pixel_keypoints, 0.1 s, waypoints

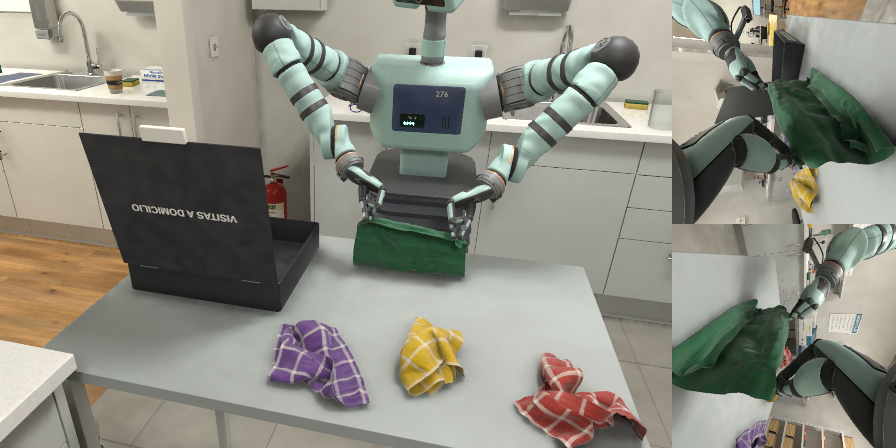R 69 -13 1110, -14 95 -27, 94 4 -34, 0, tips 4 38 104, 15 40 105, 5 39 53. L 261 22 1082, -15 95 -27, 98 17 5, 0, tips 12 -39 104, 14 -50 107, 6 -38 53. Base. Camera 598, 1 -90 -43

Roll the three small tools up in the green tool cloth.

R538411512525485509537486507t510515495i502485493m500500500 L626432510628511507616508507t503486494i503524491m500500500 B500500500
